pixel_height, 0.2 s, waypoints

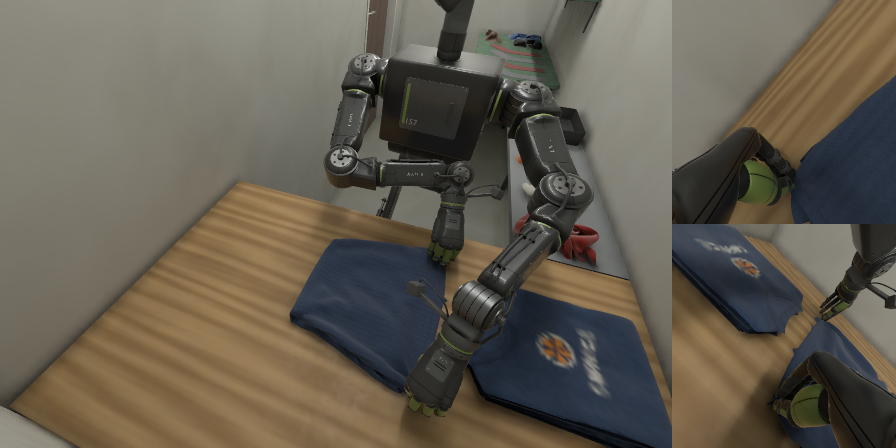R 306 654 565, -1 100 0, -20 0 -98, 0, tips 14 41 125, 17 55 125, 5 53 125, -12 48 122, -28 50 109. L 163 653 225, 1 100 0, 66 0 76, 0, tips 14 -39 125, 21 -50 126, 6 -50 125, -12 -47 122, -28 -49 109. Base. Camera 675, 1 69 73, 100 -2 0

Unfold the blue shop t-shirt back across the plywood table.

R445253036500501500500t505535481i503482492m500490495r500499500l500499500 L415388038t505463480i497521490m499509495r500500500l500500500 B500500500
